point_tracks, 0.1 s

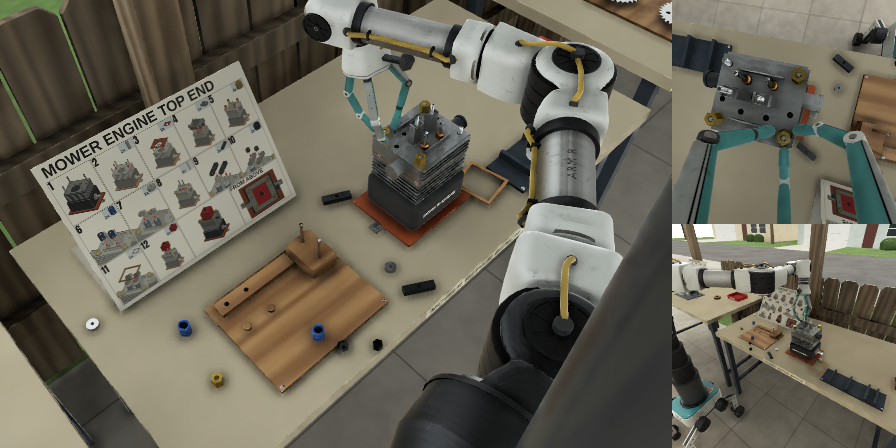R 89 -175 1178, 24 62 74, -87 48 -11, 28, tips 0 -21 199, 18 10 199, -18 10 199. Base. Camera 1024, 0 -62 -79
0: (369.8, 76.5, 1.089)
1: (394.4, 122.1, 1.180)
2: (371.8, 134.1, 1.175)
3: (0.000, -0.021, 0.199)
4: (0.018, 0.010, 0.199)
5: (-0.018, 0.010, 0.199)
base: (0.000, 0.000, 0.000)

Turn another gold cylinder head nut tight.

0: (370.2, 76.3, 1.088)
1: (387.9, 119.4, 1.190)
2: (378.1, 137.2, 1.165)
